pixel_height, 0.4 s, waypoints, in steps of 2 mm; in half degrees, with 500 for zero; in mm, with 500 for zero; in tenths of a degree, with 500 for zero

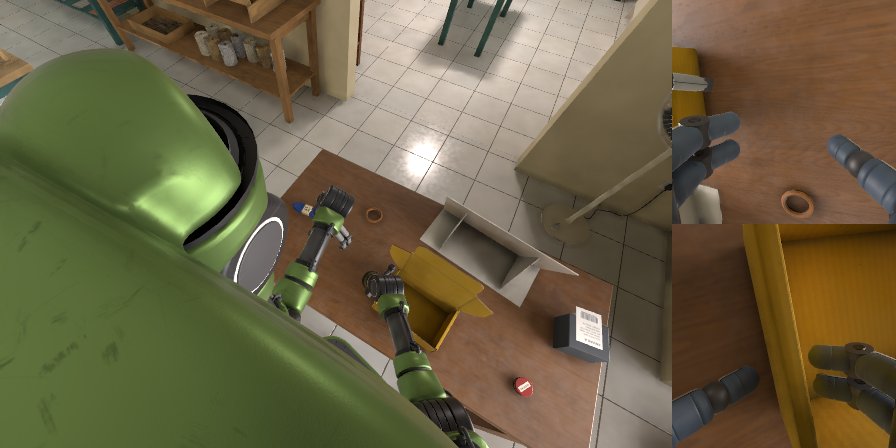R 166 994 265, 33 94 -1, 69 -25 -68, 34, tips 0 -25 128, 12 25 130, -12 27 130. L -4 858 415, 19 96 -18, -71 26 65, 65, tips 0 42 141, 12 -40 142, -12 -41 142. Base. Camera 1810, 0 88 48, 100 0 0

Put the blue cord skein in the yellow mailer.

R386289440500500500507t500497501i500503500m500502501 L334238476499500500501t500500501i500500500m500500500 B500500500
